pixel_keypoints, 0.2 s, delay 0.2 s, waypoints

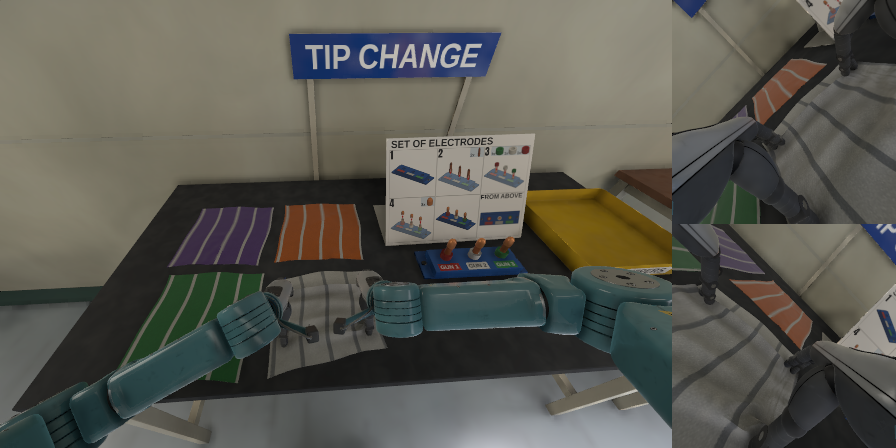R 68 190 564, 0 72 70, -6 -70 71, 96, tips 15 -12 123, 21 106 124, 4 106 126. L -113 205 548, -1 72 70, 6 69 -72, 96, tips 15 12 123, 21 -102 125, 4 -106 125. Base. Head 0 43. Camera 538, 0 -73 -68

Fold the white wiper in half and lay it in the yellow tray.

R534571483533652487525586482t500499500i500501500m500498500 L440586482446667488451598482t500501500i501496498m500501501 B500500500
